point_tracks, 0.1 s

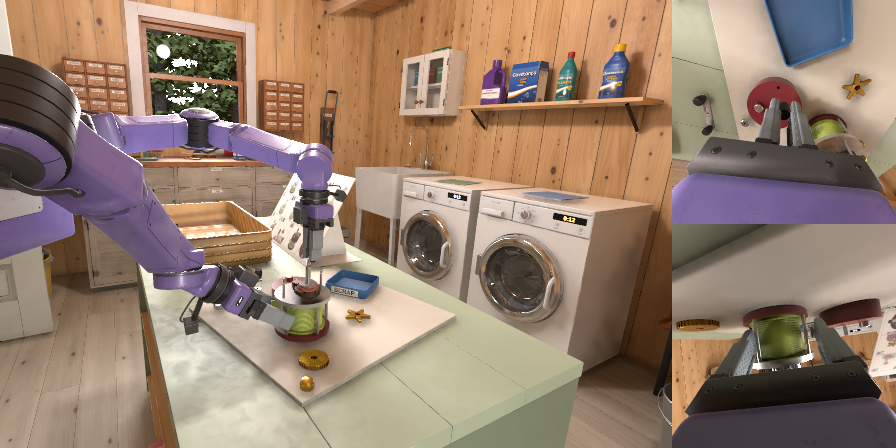R -115 170 741, 68 47 57, -53 -22 82, 80. L -55 70 897, -4 97 23, 58 21 -79, 15. Base. Camera 394, 4 -97 -23
0: (223.8, 287.4, 0.673)
1: (286.8, 321.5, 0.700)
2: (265.8, 300.7, 0.781)
10: (313.0, 202.6, 0.870)
11: (315.6, 254.7, 0.883)
12: (307.7, 250.7, 0.911)
base: (0.000, 0.000, 0.000)

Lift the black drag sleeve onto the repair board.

0: (223.9, 287.5, 0.673)
1: (285.8, 320.5, 0.704)
2: (266.8, 301.5, 0.778)
10: (313.2, 214.7, 0.939)
11: (314.1, 262.0, 0.959)
12: (309.9, 259.7, 0.975)
